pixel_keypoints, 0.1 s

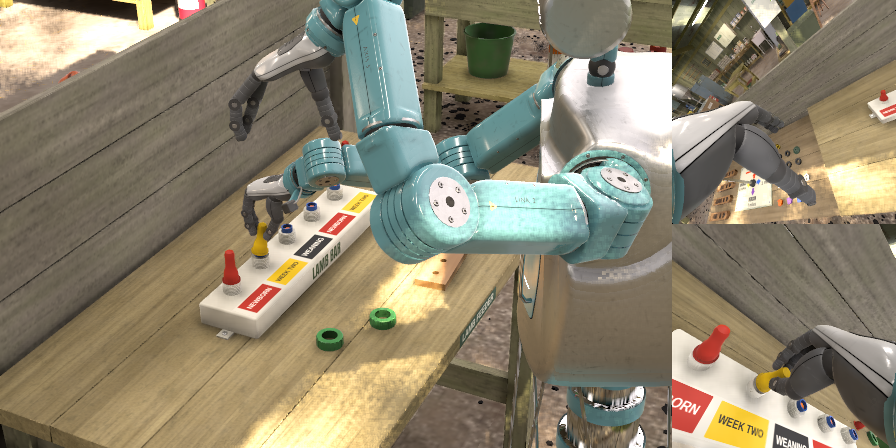R -136 11 1978, -13 80 59, -78 -45 43, 12, tips 15 33 124, 24 59 125, 7 61 126. L -60 -120 1368, 2 87 49, 99 6 -15, 96, tips 15 12 123, 21 -106 124, 4 -106 125. Base. Camera 1087, -2 -87 -48

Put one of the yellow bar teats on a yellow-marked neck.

R422425506429513503418505502t500502500i500500500m500500499 L448223500 B500500500
